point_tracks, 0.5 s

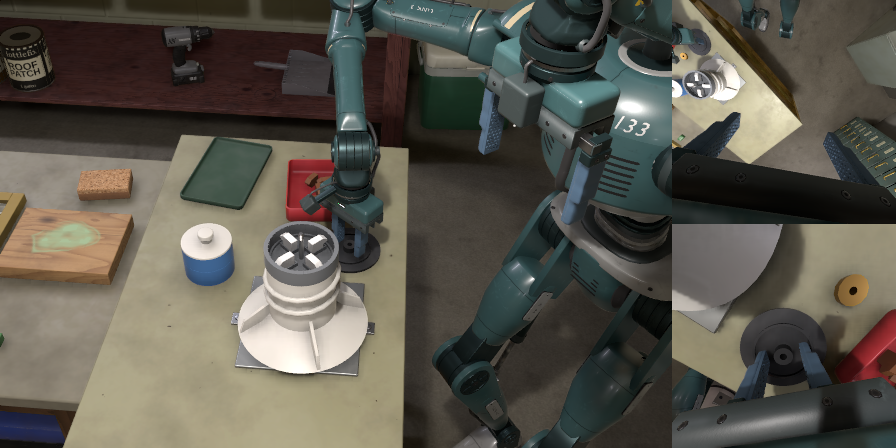R 24 34 1401, -2 73 69, -72 -48 49, 40. L 187 -49 743, -2 73 68, 52 59 -62, 110. Base. Camera 1002, 1 -73 -68
0: (350.3, 191.4, 1.318)
1: (360.7, 249.9, 1.386)
2: (336.2, 233.4, 1.416)
10: (555.6, 63.7, 0.661)
11: (577.2, 211.9, 0.703)
12: (486.2, 137.1, 0.784)
base: (0.000, 0.000, 0.000)

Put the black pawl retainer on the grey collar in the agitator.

0: (350.5, 191.6, 1.318)
1: (352.6, 244.6, 1.395)
2: (344.3, 239.0, 1.406)
10: (555.8, 63.8, 0.661)
11: (577.4, 212.1, 0.703)
12: (486.4, 137.2, 0.784)
